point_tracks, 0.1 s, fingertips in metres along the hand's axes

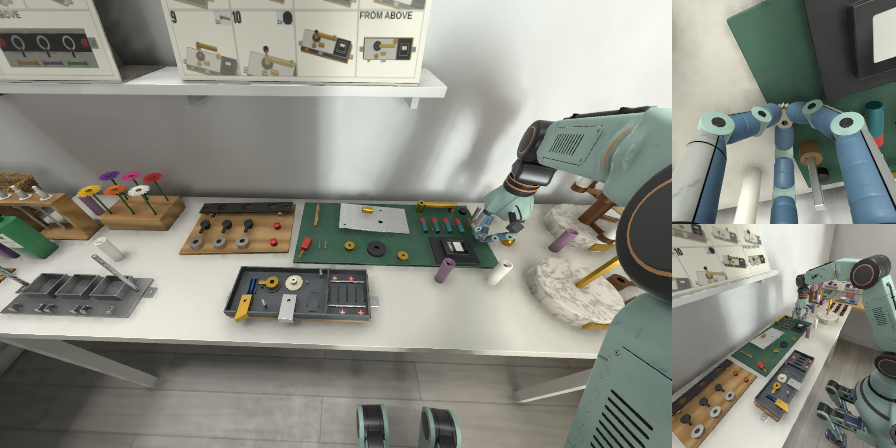R 392 30 589, 0 70 71, -62 -56 56, 8, tips 0 -11 145, 10 5 146, -11 7 146. Base. Head 3 45. Camera 468, 0 -70 -71
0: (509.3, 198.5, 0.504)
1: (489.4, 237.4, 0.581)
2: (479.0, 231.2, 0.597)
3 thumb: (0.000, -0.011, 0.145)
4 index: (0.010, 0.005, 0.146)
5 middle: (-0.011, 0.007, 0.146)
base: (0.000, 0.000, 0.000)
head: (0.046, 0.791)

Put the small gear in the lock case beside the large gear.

0: (511.3, 195.5, 0.498)
1: (489.4, 234.3, 0.577)
2: (481.7, 229.8, 0.588)
3 thumb: (0.000, 0.000, 0.139)
4 index: (-0.005, -0.001, 0.137)
5 middle: (0.004, -0.002, 0.136)
